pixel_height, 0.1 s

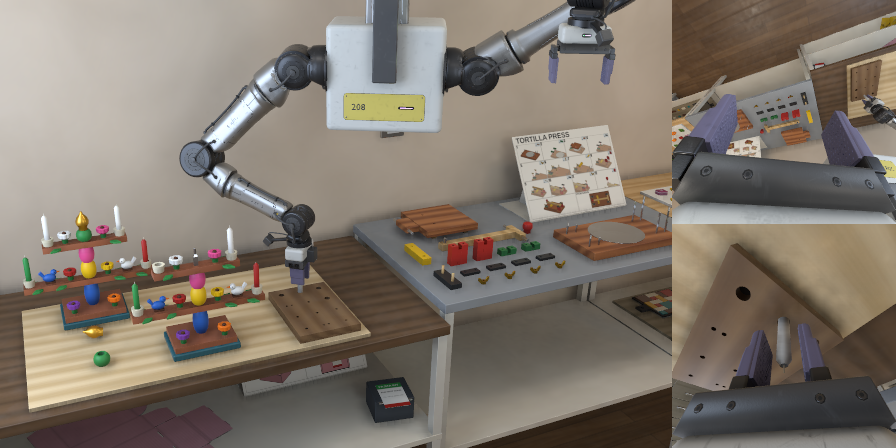R -101 956 1901, 0 100 0, 29 -1 96, 32. L 500 318 1548, 0 100 0, -99 0 11, 94. Base. Camera 1037, 0 39 92, 100 0 0

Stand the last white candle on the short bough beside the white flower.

R299277076500500500477 L578075719 B500500500
